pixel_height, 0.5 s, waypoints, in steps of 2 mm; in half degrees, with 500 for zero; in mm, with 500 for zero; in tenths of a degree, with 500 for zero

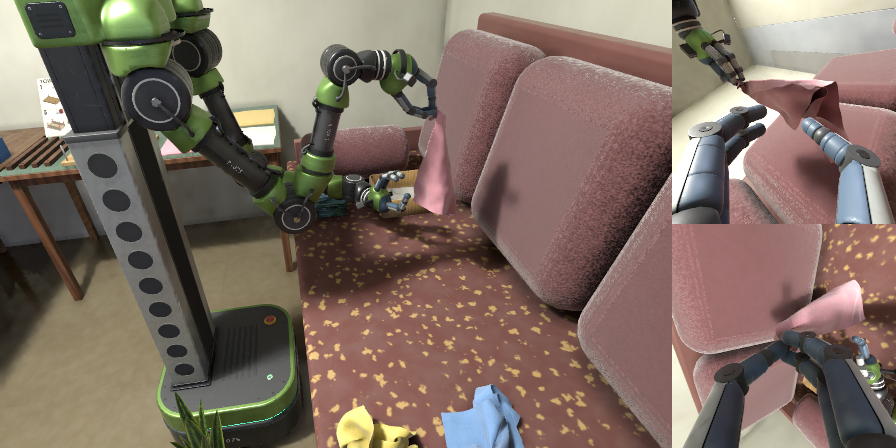R 201 293 917, 69 72 10, -68 68 -28, 0, tips 0 -5 145, 12 7 147, -12 2 147. L 154 533 984, 46 -64 -61, 38 77 -51, 39, tips 0 28 145, 12 -27 147, -12 -28 147. Base. Camera 1454, -3 55 84, 100 5 0

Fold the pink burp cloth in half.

R431111577487487494500t500525485i500478489m500480489 L401185461495510525492t500496499i500505499m500505499 B500500500
